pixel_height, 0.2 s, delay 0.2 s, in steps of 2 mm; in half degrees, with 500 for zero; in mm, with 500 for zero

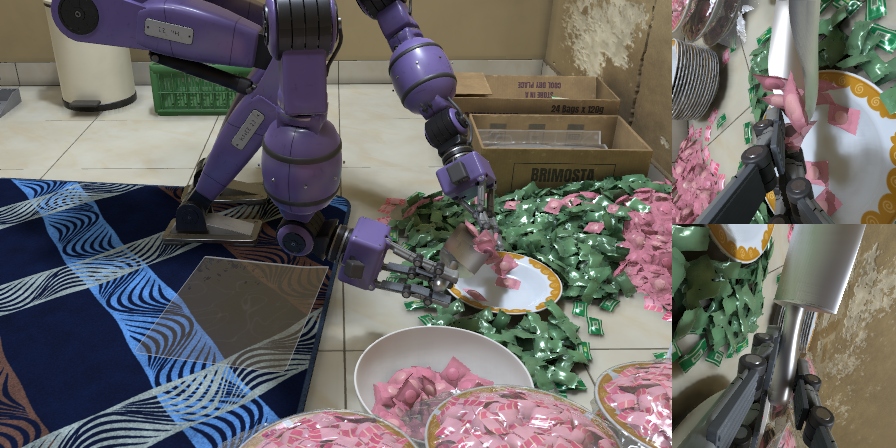R 171 604 943, 94 26 -23, 25 -96 -10, 19. L 290 628 1123, 29 62 -73, -81 56 15, 0. Camera 745, 0 47 88, 100 0 0

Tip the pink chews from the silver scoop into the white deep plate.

R441281071501500499481 L494238056500500500500
